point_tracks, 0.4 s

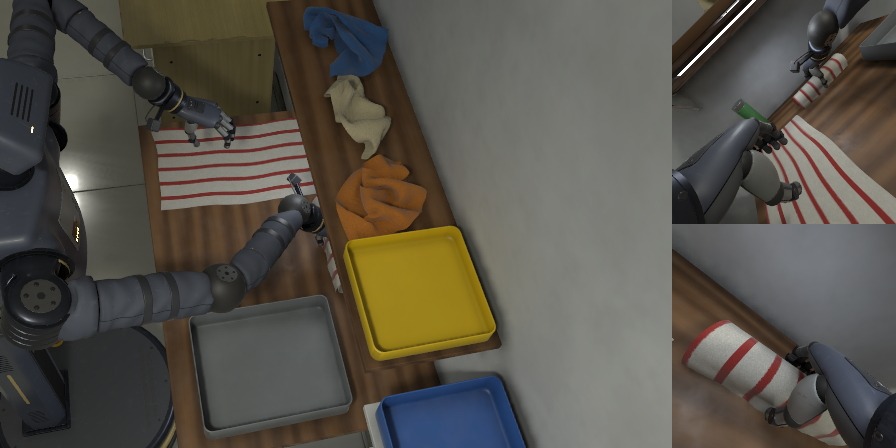R 2 37 1809, -1 51 86, 97 -19 13, 68, tips 15 7 125, 21 89 125, 4 90 125, -12 89 122, -27 90 109. L -304 -199 1768, 5 53 84, -100 1 5, 59, tips 15 -10 124, 21 -84 125, 4 -84 125, -13 -85 121, -27 -87 110. Base. Camera 2424, 12 -53 -84
0: (336.6, 212.6, 1.706)
1: (318.7, 241.3, 1.803)
2: (352.8, 234.6, 1.814)
3: (0.015, 0.007, 0.125)
4: (0.021, 0.089, 0.125)
5: (0.004, 0.090, 0.125)
6: (-0.012, 0.089, 0.122)
7: (-0.027, 0.090, 0.109)
10: (200.2, 108.7, 1.666)
11: (194.4, 141.7, 1.770)
12: (226.5, 141.2, 1.766)
13: (0.015, -0.010, 0.124)
14: (0.021, -0.084, 0.125)
15: (0.004, -0.084, 0.125)
16: (-0.013, -0.085, 0.121)
17: (-0.027, -0.087, 0.110)
base: (0.000, 0.000, 0.000)

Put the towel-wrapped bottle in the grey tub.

0: (336.6, 212.6, 1.706)
1: (323.5, 240.3, 1.805)
2: (348.1, 235.4, 1.813)
3: (0.018, 0.047, 0.116)
4: (0.021, 0.066, 0.123)
5: (0.004, 0.075, 0.123)
6: (-0.013, 0.080, 0.122)
7: (-0.027, 0.082, 0.109)
10: (200.2, 108.6, 1.666)
11: (194.4, 141.7, 1.770)
12: (226.5, 141.2, 1.765)
14: (0.021, -0.085, 0.125)
15: (0.004, -0.085, 0.125)
